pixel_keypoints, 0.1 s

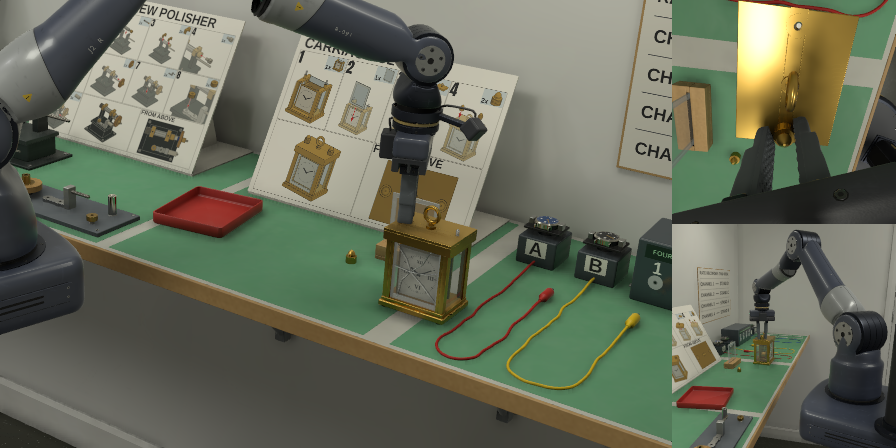R 99 -18 1571, -7 93 36, -15 35 -93, 20. Camera 697, 6 -93 -37

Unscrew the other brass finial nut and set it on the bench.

R578357500569470503569488497
